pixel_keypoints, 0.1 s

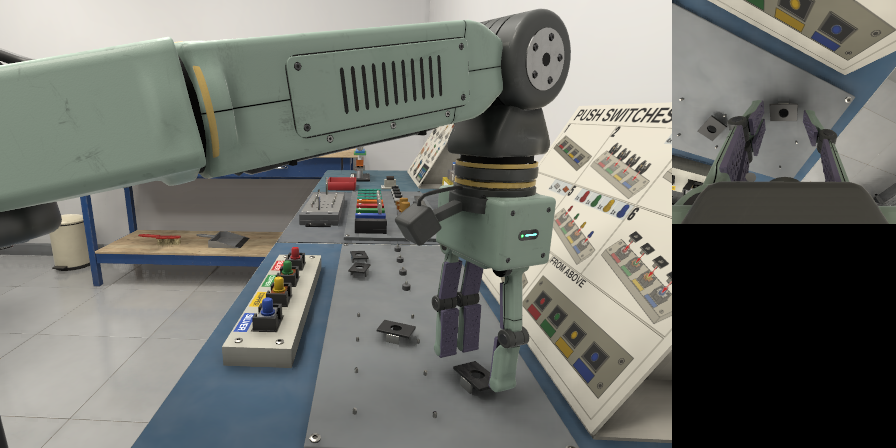R 130 115 390, 0 97 24, 35 23 -91, 50. Base. Camera 246, 0 -97 -25

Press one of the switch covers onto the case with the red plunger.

R652498502617662501668720502 B500500500
